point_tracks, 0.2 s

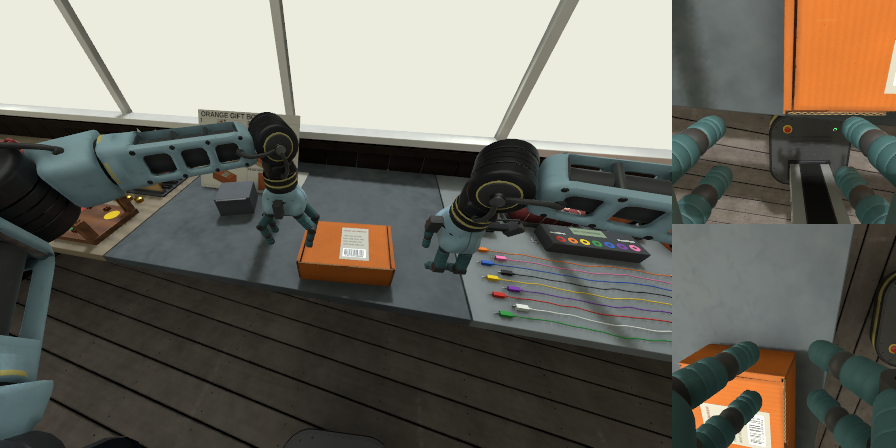R 207 61 458, 2 54 84, -10 84 -53, 29, tips 18 -23 131, 19 23 131, -19 23 131, -19 -23 131. L -101 25 509, 0 72 69, 100 7 -7, 71, tips 19 44 131, 19 -44 131, -19 -43 131, -19 43 132. Base. Head 6 43. Camera 538, 0 -73 -68
0: (463.2, 220.9, 0.357)
1: (434.6, 242.1, 0.472)
2: (438.0, 264.1, 0.445)
3: (0.018, -0.023, 0.131)
4: (0.019, 0.023, 0.131)
5: (-0.019, 0.023, 0.131)
6: (-0.019, -0.023, 0.131)
10: (282.2, 190.2, 0.427)
11: (310.6, 235.2, 0.506)
12: (271.2, 232.4, 0.513)
13: (0.019, 0.044, 0.131)
14: (0.019, -0.044, 0.131)
15: (-0.019, -0.043, 0.131)
16: (-0.019, 0.043, 0.132)
base: (0.000, 0.000, 0.000)
head: (0.100, 0.749)

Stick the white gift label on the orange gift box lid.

0: (463.1, 221.0, 0.357)
1: (434.5, 242.3, 0.472)
2: (437.8, 264.2, 0.445)
4: (0.019, 0.024, 0.131)
5: (-0.019, 0.024, 0.131)
10: (267.0, 188.0, 0.417)
11: (297.6, 235.0, 0.495)
12: (257.8, 231.9, 0.501)
13: (0.019, 0.043, 0.131)
14: (0.019, -0.044, 0.132)
16: (-0.019, 0.043, 0.131)
